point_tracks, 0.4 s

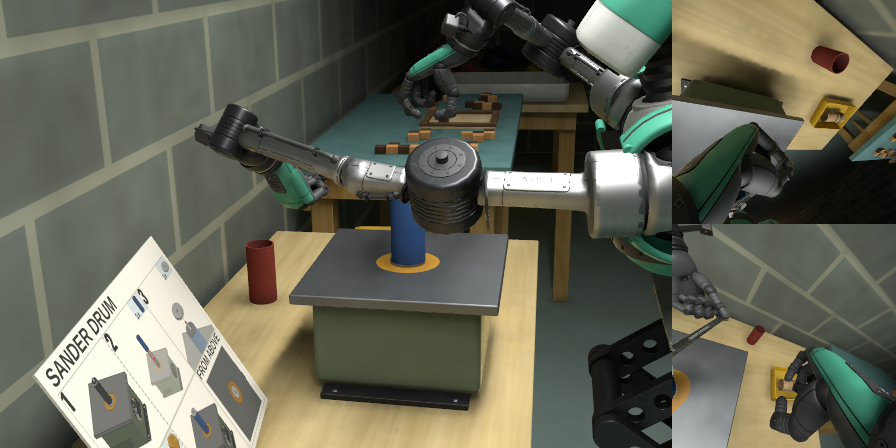R 158 -174 1461, 4 95 30, -82 -14 55, 13, tips 17 27 106, 17 67 108, 6 43 74, -10 40 66, -21 39 59. L -23 -81 1405, 68 -24 70, -4 -96 -29, 0, tips 16 -42 122, 17 -50 125, 6 -45 63, -10 -44 56, -22 -42 50. Base. Camera 633, -4 -95 -30
0: (427.1, 48.9, 1.425)
1: (436.4, 121.1, 1.452)
2: (419.3, 119.7, 1.470)
3: (0.017, 0.027, 0.106)
4: (0.017, 0.067, 0.108)
5: (0.006, 0.043, 0.074)
6: (-0.010, 0.040, 0.066)
7: (-0.021, 0.039, 0.059)
10: (267.4, 189.1, 1.321)
11: (320.8, 167.5, 1.402)
12: (321.3, 179.4, 1.408)
13: (0.016, -0.042, 0.122)
14: (0.017, -0.050, 0.125)
15: (0.006, -0.045, 0.063)
16: (-0.010, -0.044, 0.056)
17: (-0.022, -0.042, 0.050)
base: (0.000, 0.000, 0.000)

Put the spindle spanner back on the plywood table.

0: (417.2, 51.6, 1.406)
1: (425.0, 125.2, 1.431)
2: (410.5, 122.8, 1.455)
7: (-0.021, 0.039, 0.058)
10: (267.4, 189.2, 1.321)
11: (320.7, 167.5, 1.402)
12: (321.2, 179.4, 1.408)
13: (0.018, -0.059, 0.116)
14: (0.020, -0.033, 0.117)
15: (0.006, -0.046, 0.061)
16: (-0.010, -0.044, 0.055)
